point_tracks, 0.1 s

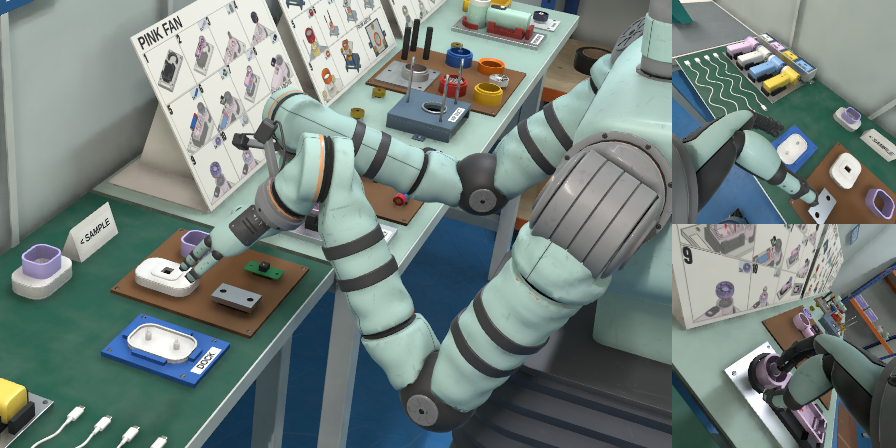R -70 -47 1756, -10 86 50, 20 -48 85, 35, tips 13 15 104, 20 63 105, 5 64 104. L -145 23 1376, -32 19 93, 69 -63 36, 81, tips 13 10 103, 18 -89 104, 3 -90 105. Base. Camera 897, 10 -86 -50
0: (297.2, 124.0, 1.695)
1: (286.4, 201.2, 1.732)
2: (294.7, 185.1, 1.779)
3: (0.013, 0.015, 0.104)
4: (0.020, 0.063, 0.105)
5: (0.005, 0.064, 0.104)
10: (240.3, 223.9, 1.265)
11: (246.0, 216.3, 1.395)
12: (186.8, 268.5, 1.358)
13: (0.013, 0.010, 0.103)
14: (0.018, -0.089, 0.104)
15: (0.003, -0.090, 0.105)
base: (0.000, 0.000, 0.000)

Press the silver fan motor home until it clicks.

0: (296.9, 130.0, 1.701)
1: (286.3, 207.0, 1.737)
2: (294.6, 190.9, 1.784)
5: (0.006, 0.064, 0.105)
10: (240.2, 224.0, 1.265)
11: (245.9, 216.5, 1.395)
12: (186.6, 268.7, 1.358)
